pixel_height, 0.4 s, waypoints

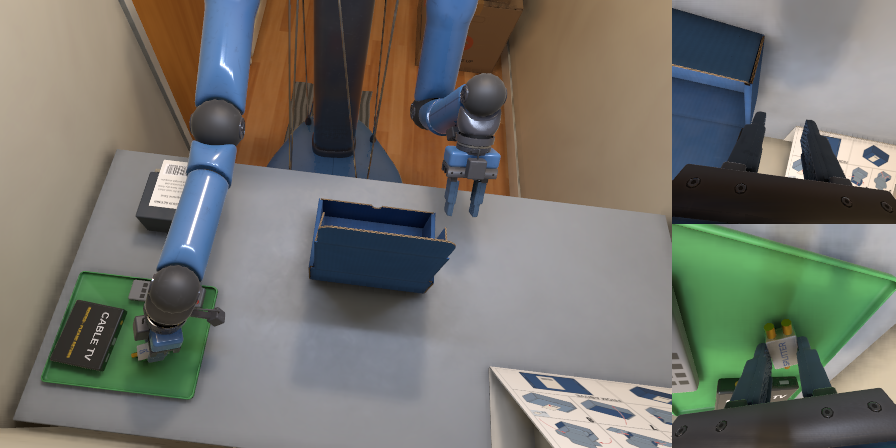R -309 869 127, -39 88 -26, 34 -13 -93, 30. L 290 770 388, -2 77 -64, 100 0 -3, 40. Base. Camera 896, 4 91 41, 100 -5 0

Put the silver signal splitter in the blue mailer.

R152345038500500500490 L460208126 B500500500
